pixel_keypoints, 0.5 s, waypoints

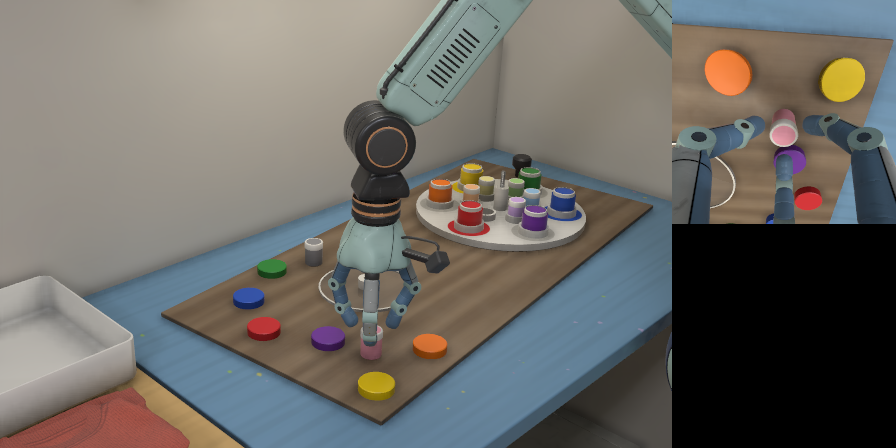R 46 128 1117, -2 91 40, -91 15 -39, 43, tips 0 -29 146, 25 14 147, -26 15 147. Base. Camera 628, 1 -91 -41

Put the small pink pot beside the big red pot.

R539530504550650501519660507t500509500i492496499m508495499
